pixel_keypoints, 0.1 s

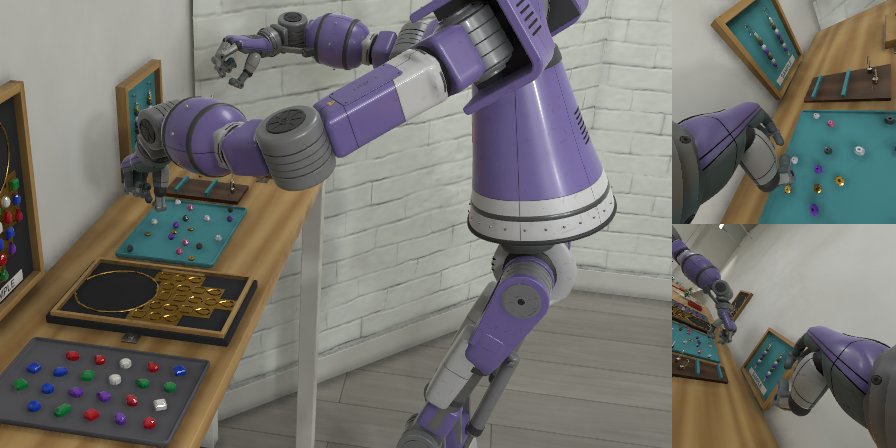R -236 -299 1900, -50 86 -11, -50 -39 -77, 8, tips 17 31 106, 18 64 108, 6 43 74, -10 40 66. L -329 -29 1607, -5 89 44, 58 39 -72, 8, tips 18 -31 106, 18 -64 108, 6 -43 74, -10 -40 66. Base. Camera 729, 4 -90 -44

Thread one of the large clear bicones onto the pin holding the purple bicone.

R417217500393294501383281499t500499500i500500500m500500500r500500501 L315400503320497504313485506t500500500i500501500m500500499r500500500 B500500500
